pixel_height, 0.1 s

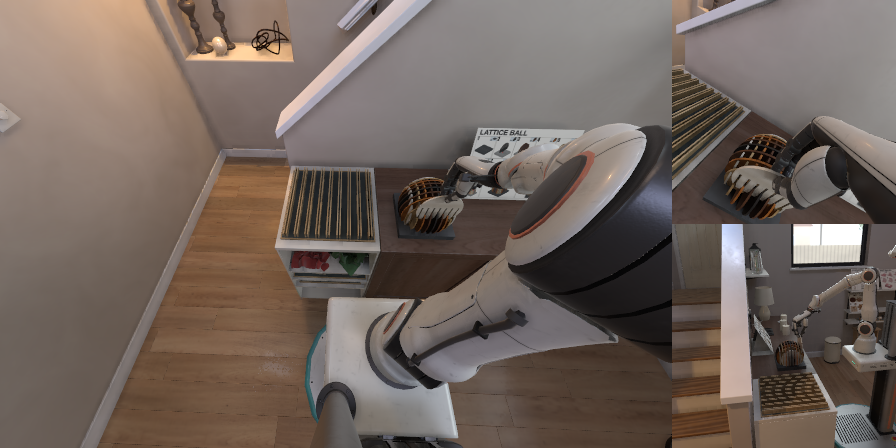R 370 568 479, -7 100 4, 7 -4 100, 0, tips 21 55 176, 34 75 178, 9 77 178, -15 61 79, -31 59 72. Base. Camera 811, 0 84 54, 100 0 0

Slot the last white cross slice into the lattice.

R446196234500500500499t501513496i498492497m499494497r500500500l501500500
